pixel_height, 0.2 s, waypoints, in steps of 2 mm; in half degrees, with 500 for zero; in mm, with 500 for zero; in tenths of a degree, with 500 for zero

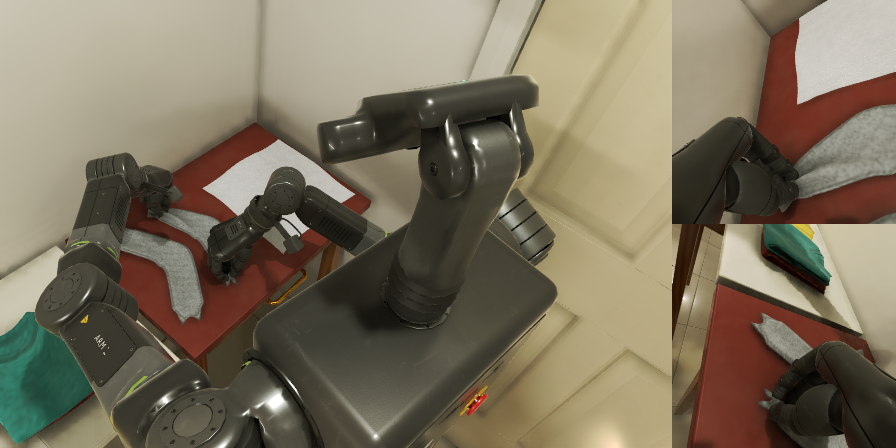R -81 903 611, -1 100 1, -92 0 -40, 0, tips 16 41 125, 21 59 125, 4 51 126, -13 48 121, -28 50 110. L -245 903 758, 0 100 0, -25 0 -97, 0, tips 14 -39 125, 21 -52 126, 4 -51 126, -13 -47 122, -27 -49 109. Base. Camera 1699, 11 76 64, 99 -14 0

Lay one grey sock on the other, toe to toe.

R230272397500500499500t500511496i500496499m500496499r500500501l500501500 L160209397500500500500t501487496i499506498m500503499r500500500l500500500 B500500500
